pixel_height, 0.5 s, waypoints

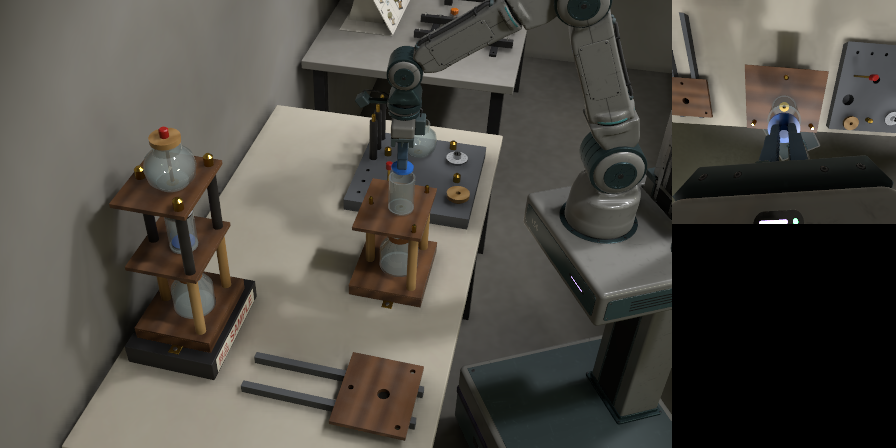R 123 1031 1439, 0 100 0, 12 0 99, 11. Base. Camera 1325, -1 64 77, 100 2 0

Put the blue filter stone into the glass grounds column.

R402164284500500500495 B500500500
